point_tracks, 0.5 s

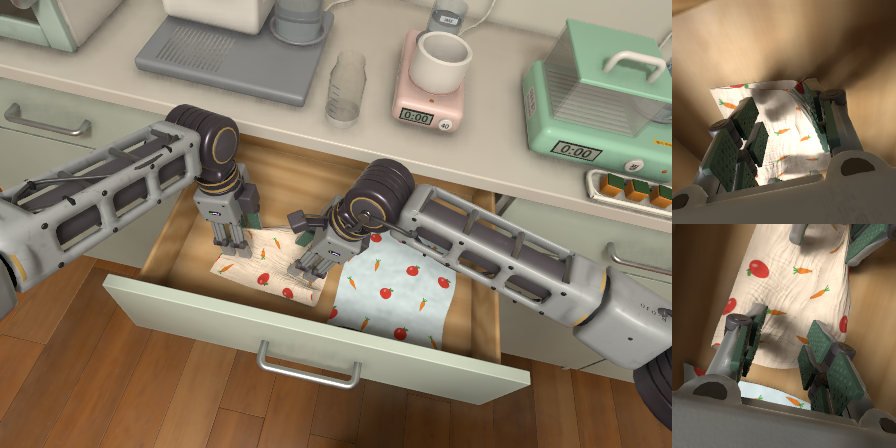R -48 57 711, -46 41 79, 19 -83 53, 46. L -167 19 726, 4 57 82, 20 -81 56, 50. Camera 1354, 13 -54 -83
0: (339.2, 228.4, 0.616)
1: (302.7, 272.6, 0.693)
2: (311.3, 239.7, 0.729)
10: (223.1, 190.3, 0.628)
11: (247.1, 217.6, 0.746)
12: (234.3, 250.2, 0.707)

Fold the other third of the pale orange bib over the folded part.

0: (340.4, 221.3, 0.599)
1: (302.1, 270.4, 0.671)
2: (310.8, 237.7, 0.709)
10: (227.5, 185.4, 0.632)
11: (248.1, 216.8, 0.747)
12: (235.2, 248.0, 0.705)
